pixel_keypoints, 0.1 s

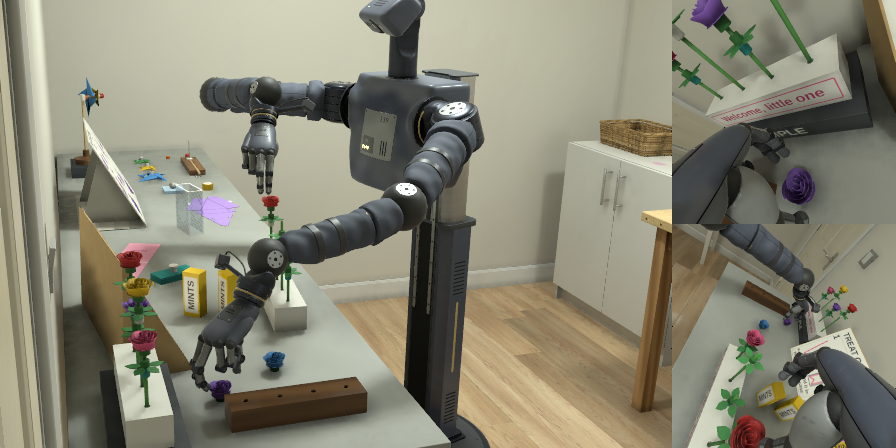R -158 -92 1859, -4 96 27, -2 27 -96, 68, tips 15 6 124, 24 88 126, 6 89 125, -10 40 66, -22 39 59. L -205 266 1445, -2 96 29, 65 -21 73, 63, tips 15 -8 124, 24 -86 125, 6 -87 125, -10 -40 66, -21 -39 59. Base. Camera 732, 2 -96 -29

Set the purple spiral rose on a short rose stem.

R419353513420425512412435509t500497500i500503500m500503500r500500500l500500500 L383643504399725501368747506t500495500i500506500m500505500r500500499l500500500 B500500500
